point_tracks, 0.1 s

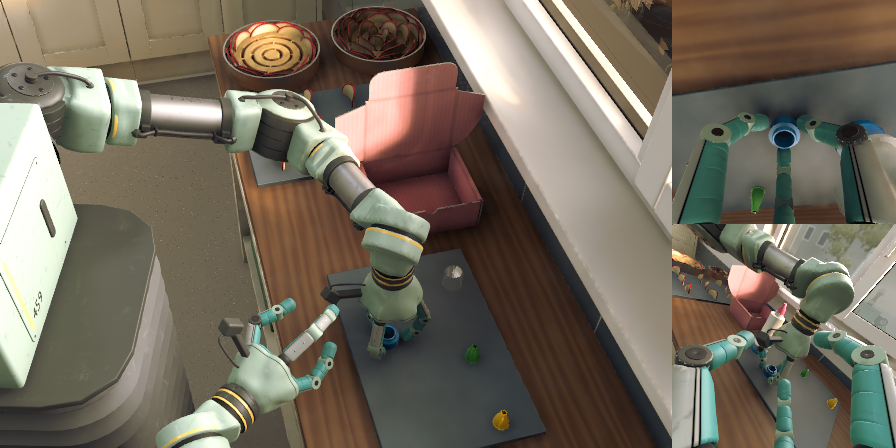R -29 136 1096, 59 -56 59, 81 44 -39, 76, tips 0 -46 147, 39 23 147, -40 23 147. L 80 174 1262, 0 67 74, -59 -60 54, 39, tips 0 26 147, 24 -14 146, -25 -15 146. Base. Camera 1839, 1 -67 -74
0: (256.6, 382.8, 1.026)
1: (285.8, 306.4, 1.115)
2: (342.1, 340.8, 1.077)
3: (0.000, -0.046, 0.147)
4: (0.039, 0.023, 0.147)
5: (-0.040, 0.023, 0.147)
10: (390.2, 287.1, 1.172)
11: (374.4, 321.3, 1.277)
12: (398.0, 346.8, 1.246)
13: (0.000, 0.026, 0.147)
14: (0.024, -0.014, 0.146)
15: (-0.025, -0.015, 0.146)
base: (0.000, 0.000, 0.000)

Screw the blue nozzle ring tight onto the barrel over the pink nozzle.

0: (256.6, 382.9, 1.025)
1: (285.7, 306.5, 1.115)
2: (342.2, 341.0, 1.077)
3: (0.000, -0.047, 0.147)
4: (0.040, 0.023, 0.147)
10: (390.3, 286.8, 1.172)
11: (376.2, 322.6, 1.275)
12: (396.2, 345.0, 1.247)
13: (0.000, 0.020, 0.147)
14: (0.020, -0.012, 0.146)
15: (-0.021, -0.013, 0.146)
